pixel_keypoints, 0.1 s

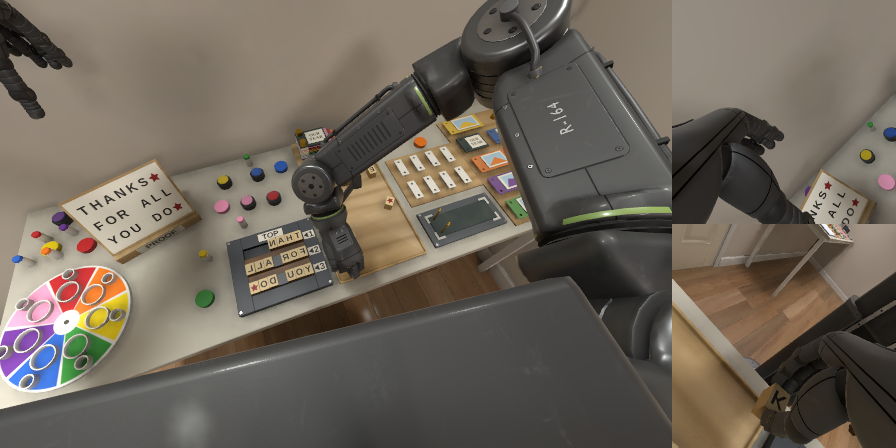R 24 78 542, -1 48 88, 49 77 -41, 22, tips 13 23 104, 20 57 105, 6 57 105, -8 34 53, -17 33 48. L -346 -170 309, 0 48 88, 22 86 -47, 81, tips 13 10 103, 18 -89 104, 3 -90 105, -11 -90 102, -24 -88 86. Base. Head -13 61. Camera 584, 0 -48 -88

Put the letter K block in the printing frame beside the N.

R498504475495537474501552485t501510498i499494499m499493498r500500498l500500498 L103106500199328500224253500
